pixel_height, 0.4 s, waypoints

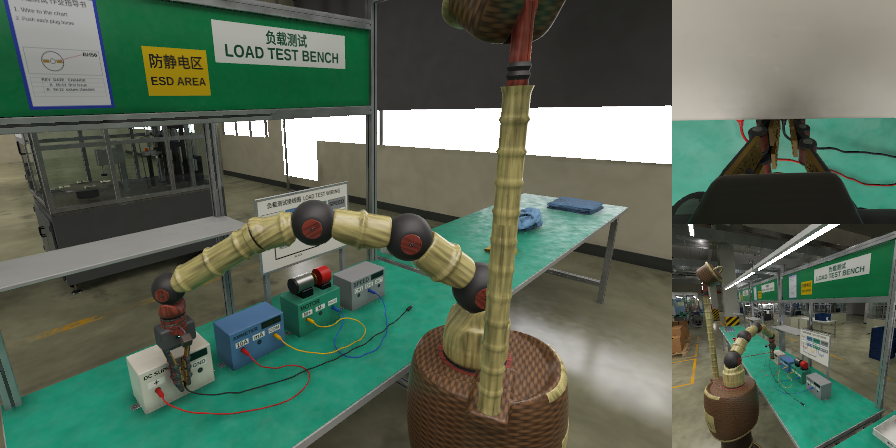R -443 712 919, -1 100 1, 72 0 70, 11. Base. Camera 785, -1 29 96, 100 3 0

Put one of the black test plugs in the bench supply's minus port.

R182379074500500499514 B500500500
